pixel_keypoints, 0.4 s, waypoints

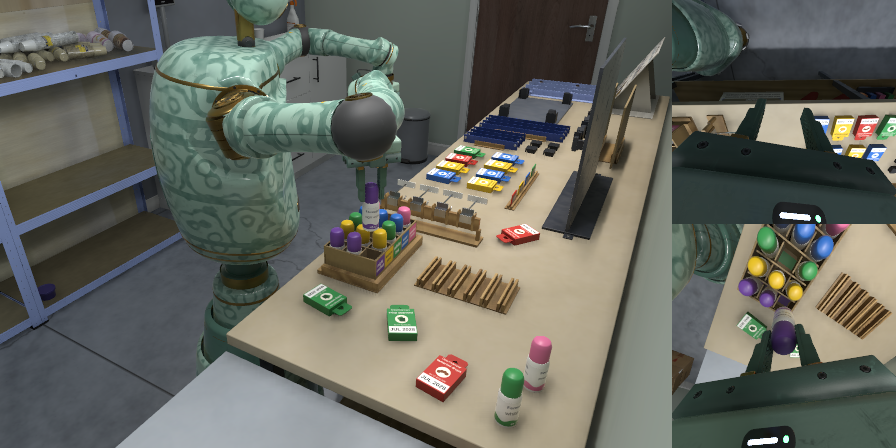R 73 -63 1114, 3 88 48, 97 -14 19, 31. L 136 -302 1617, 2 87 49, 71 -36 61, 50. Base. Camera 697, -2 -88 -48

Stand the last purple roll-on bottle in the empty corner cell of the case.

R534421531524500530543495529 L544292500 B500500500
